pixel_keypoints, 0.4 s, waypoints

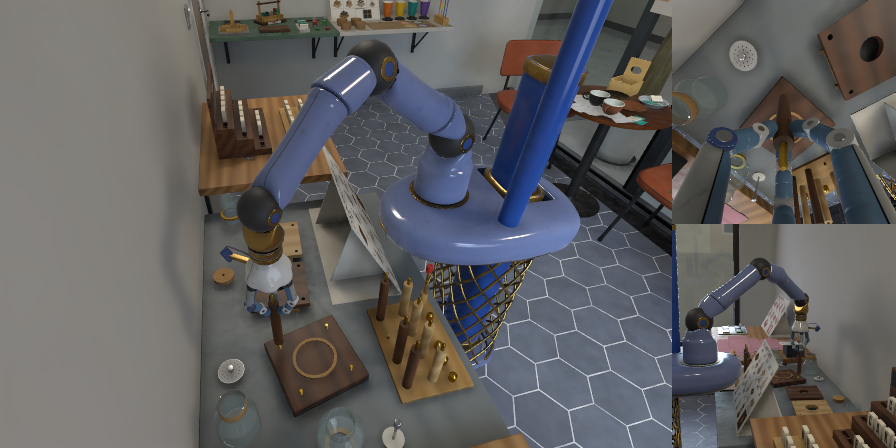R -127 168 785, -1 76 65, 78 -40 48, 16, tips 0 -17 146, 14 7 146, -14 8 147. Base. Camera 815, 2 -77 -64

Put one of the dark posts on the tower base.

R433565509434629511443621502t500514493i481491489m519489488 B500500500
